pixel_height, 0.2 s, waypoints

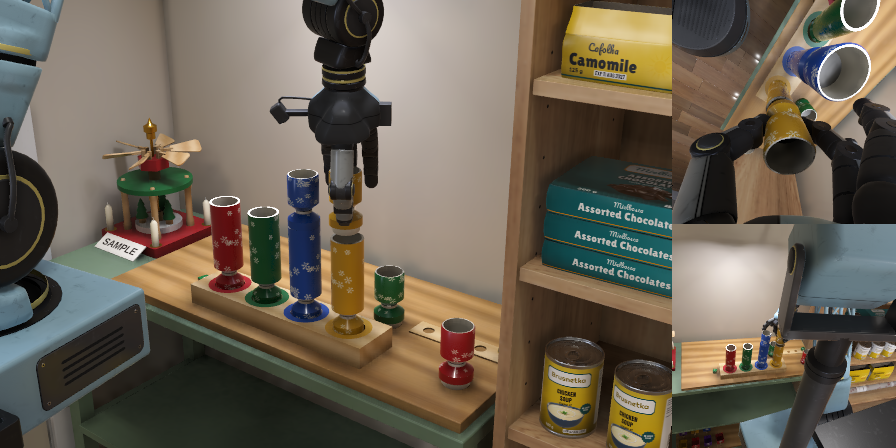R 9 458 1209, 1 100 8, 10 -8 99, 28, tips 0 -27 175, 30 95 176, 0 24 178, -30 95 177. Camera 717, 0 38 93, 100 1 0

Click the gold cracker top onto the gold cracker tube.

R346206252498500502485t500508497m500485495r500501499
